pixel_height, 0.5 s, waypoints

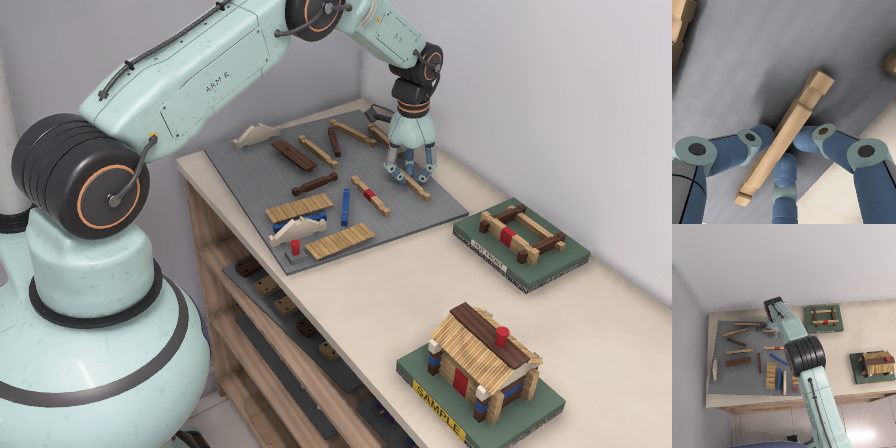R 150 803 1157, 3 100 2, 88 -3 48, 16, tips 0 -17 147, 14 9 146, -12 8 147. Base. Camera 828, 0 63 78, 100 0 0

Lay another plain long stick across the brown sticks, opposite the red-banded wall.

R412167047500500500484t500514495i488491494m510491493
